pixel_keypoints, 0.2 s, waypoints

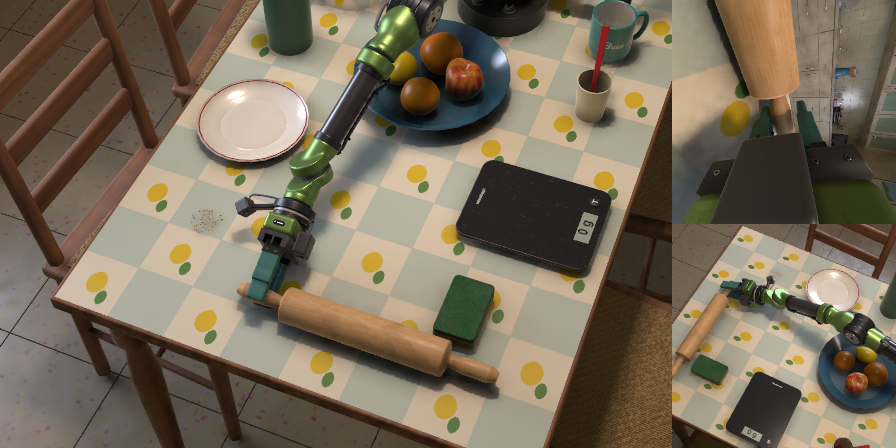R -116 111 1688, -35 91 -24, -18 -32 -93, 36. Camera 2180, -5 -61 -79

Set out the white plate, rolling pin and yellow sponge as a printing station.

R452500500426607490423602510
